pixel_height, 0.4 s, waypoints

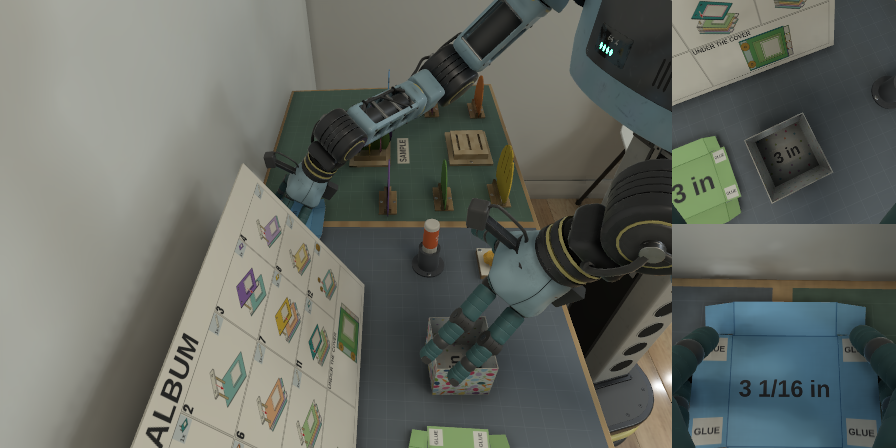R -151 581 609, -57 82 3, 6 0 100, 82, tips 19 -49 131, 19 50 131, -19 74 127, -19 -73 127. L 110 428 292, -51 82 26, 46 0 89, 112, tips 19 94 113, 19 -93 114, -19 -93 114, -19 93 114. Base. Camera 600, -6 71 70, 100 8 0

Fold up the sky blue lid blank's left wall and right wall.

R282212027500500500483t500507501i500490501m500487506r500514505 L460297173t500500500i500500500m500500500r500500500 B500500500
